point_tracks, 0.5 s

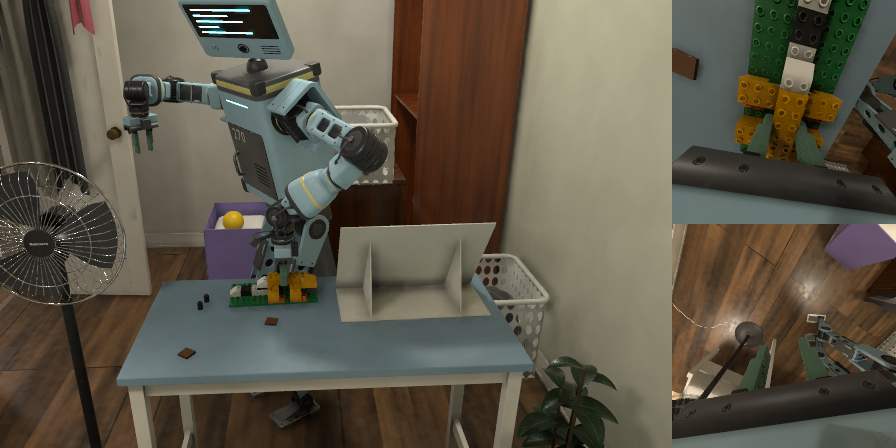R -701 -276 2047, 0 93 37, 66 -28 70, 41. L -154 162 1662, 0 93 37, -11 -37 92, 31. Base. Camera 828, 0 -93 -38
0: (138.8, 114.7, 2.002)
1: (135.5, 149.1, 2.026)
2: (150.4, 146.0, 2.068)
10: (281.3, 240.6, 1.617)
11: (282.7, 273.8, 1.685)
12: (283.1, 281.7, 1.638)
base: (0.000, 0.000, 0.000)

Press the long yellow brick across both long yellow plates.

0: (138.8, 114.8, 2.002)
1: (135.5, 149.2, 2.026)
2: (150.5, 146.1, 2.068)
10: (281.4, 240.3, 1.616)
11: (282.6, 272.3, 1.692)
12: (283.2, 282.6, 1.631)
